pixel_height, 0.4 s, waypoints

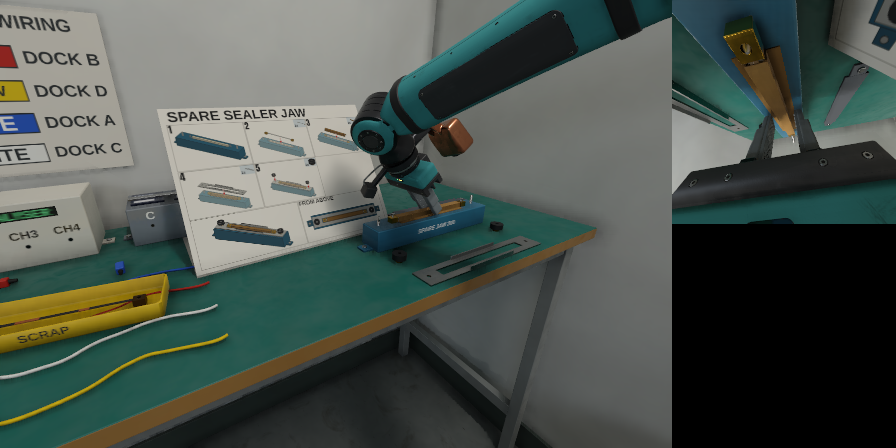R 198 215 640, 55 78 31, -50 0 87, 28. Camera 278, 0 37 93, 100 1 0

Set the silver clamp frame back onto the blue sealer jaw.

R430198079500500500500
